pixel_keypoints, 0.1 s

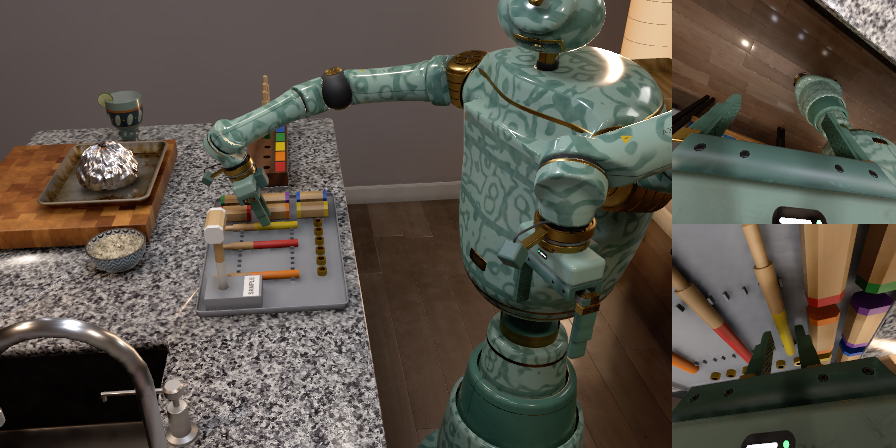R -165 -18 1582, 37 78 50, -7 -52 85, 30. L 273 122 880, 2 86 52, -34 -48 81, 110. Base. Camera 837, -2 -86 -52

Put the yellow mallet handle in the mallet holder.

R407435506428505506429489506 L723523500 B500500500
